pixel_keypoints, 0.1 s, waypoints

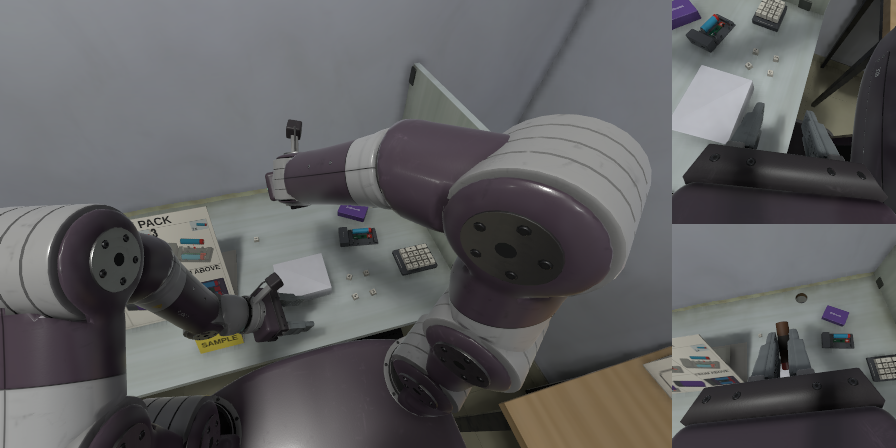R -94 -85 592, -19 -11 98, 96 -21 16, 17. L -78 204 625, 65 22 73, 40 72 -57, 54. Base. Camera 773, 0 -61 -79

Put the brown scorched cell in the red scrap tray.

R458437500451441503460438498 L420633501471654500460610500 B500557505
